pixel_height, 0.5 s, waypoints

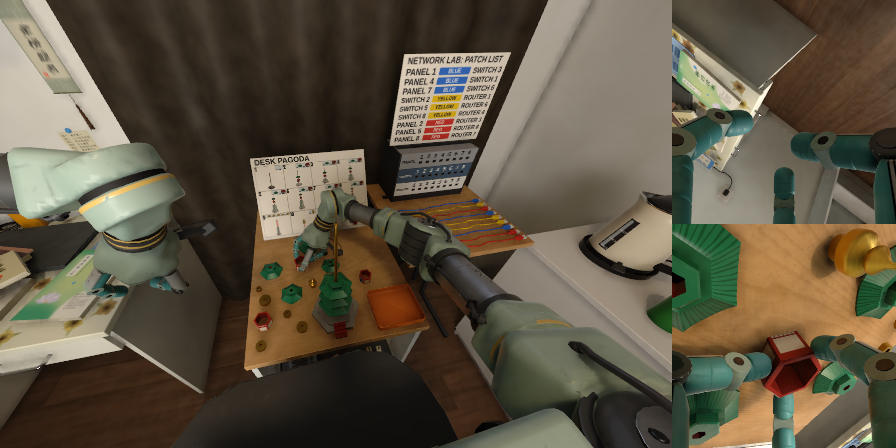R -106 590 488, -43 89 -18, -82 -46 -34, 40, tips 0 -19 134, 28 16 148, -28 16 148. L -320 324 227, -48 87 15, 83 50 -25, 41, tips 0 14 133, 31 -18 147, -31 -17 147. Base. Camera 613, 0 66 75, 100 0 0

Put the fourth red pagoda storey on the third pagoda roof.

R303256045500500500485t500501500i490497497m510496497 L148279289500500500499t500499500i500500500m500500500 B501500500
